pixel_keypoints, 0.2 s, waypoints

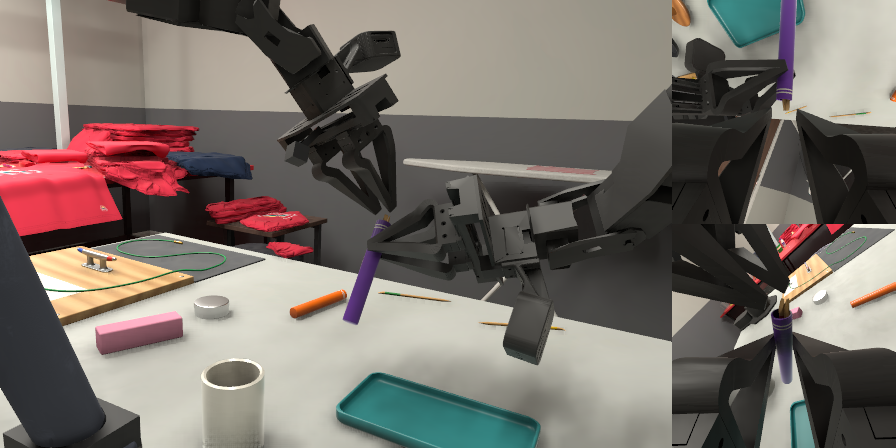R 44 25 481, -93 17 34, 38 43 82, 14. L 45 -25 495, 56 79 26, -53 9 84, 22. Camera 256, 3 -98 -20

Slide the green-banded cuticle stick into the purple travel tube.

R674507500540529504549546496 L476298517530458514557446519
